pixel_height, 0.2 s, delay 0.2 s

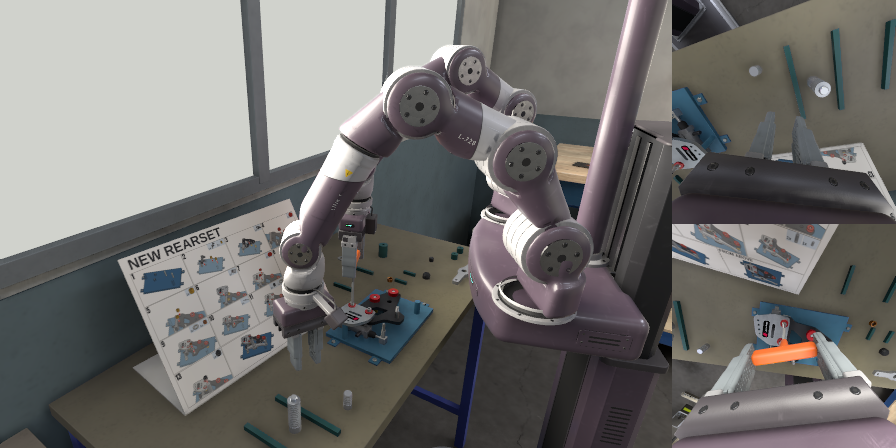R 40 451 846, -1 100 0, 24 0 97, 79. L -53 522 619, 0 100 0, -88 0 -48, 27. Base. Camera 623, 0 39 92, 100 0 0

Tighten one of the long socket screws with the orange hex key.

R353262168500558500490 L305356101
